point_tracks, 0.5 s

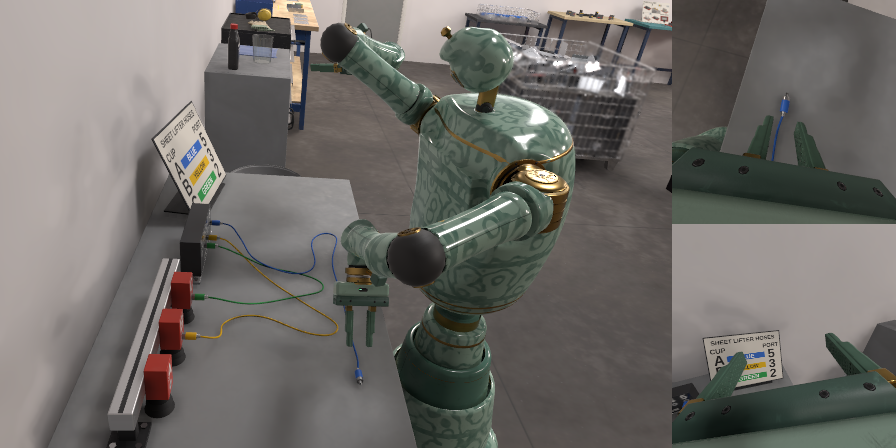R -45 -495 1622, -95 -8 29, 27 -64 72, 110. L 49 243 1131, -4 100 -8, -99 -5 -14, 31. Base. Camera 813, 10 -87 -48
0: (358.6, 57.6, 1.587)
1: (313.3, 67.2, 1.575)
2: (326.1, 48.7, 1.668)
10: (360.2, 281.8, 1.141)
11: (346.4, 339.4, 1.128)
12: (370.2, 339.8, 1.135)
base: (0.000, 0.000, 0.000)

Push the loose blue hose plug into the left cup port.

10: (360.1, 307.1, 1.125)
11: (346.4, 365.8, 1.112)
12: (370.5, 365.9, 1.120)
